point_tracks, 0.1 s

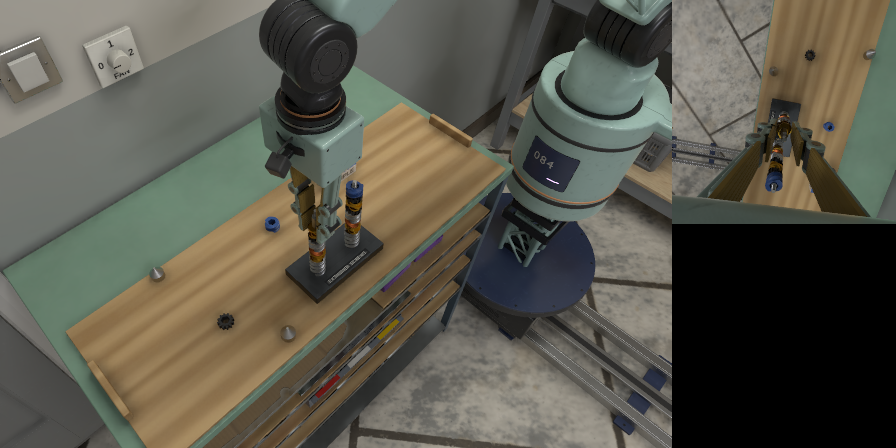R -33 -3 852, 0 60 80, -73 -55 40, 28. Camera 858, 0 -60 -80
0: (312.9, 172.6, 0.756)
1: (325.7, 229.5, 0.842)
2: (304.8, 213.6, 0.862)

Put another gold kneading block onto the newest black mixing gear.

0: (312.8, 173.5, 0.758)
1: (328.6, 232.7, 0.842)
2: (301.5, 212.2, 0.867)
